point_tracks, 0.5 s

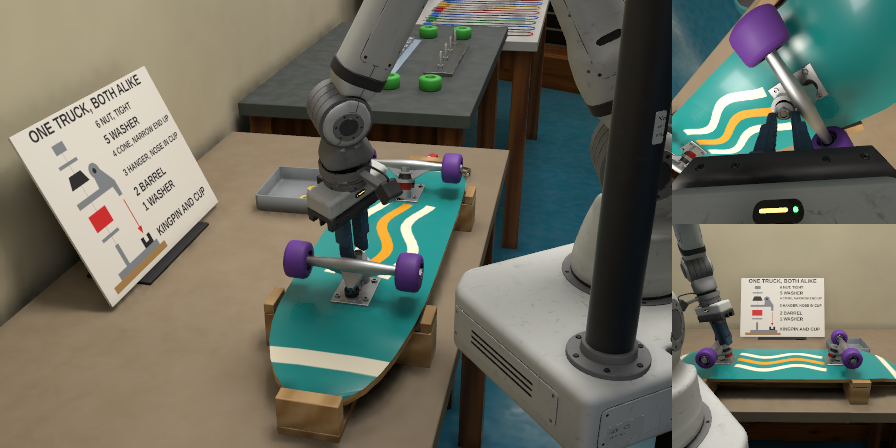R 25 32 1176, 9 77 63, -71 50 -50, 18. Base. Camera 1489, -3 -90 -43
0: (345.6, 177.5, 1.100)
1: (362.0, 238.3, 1.186)
2: (343.4, 252.0, 1.167)
base: (0.000, 0.000, 0.000)

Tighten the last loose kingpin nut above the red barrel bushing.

0: (346.6, 182.0, 1.102)
1: (358.7, 245.2, 1.184)
2: (349.0, 252.6, 1.174)
